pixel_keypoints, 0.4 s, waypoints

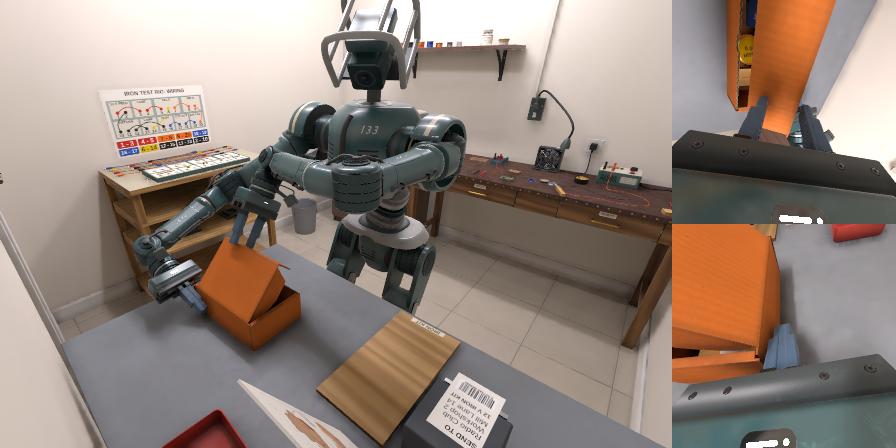R -318 198 778, 74 63 -24, -56 37 -74, 0. L -225 41 799, -36 93 -3, -51 -23 -83, 42. Base. Camera 551, 0 -90 -44

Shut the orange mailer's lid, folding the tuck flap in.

R334573500370619503361628497 L427470518401535523417540514 B500500500
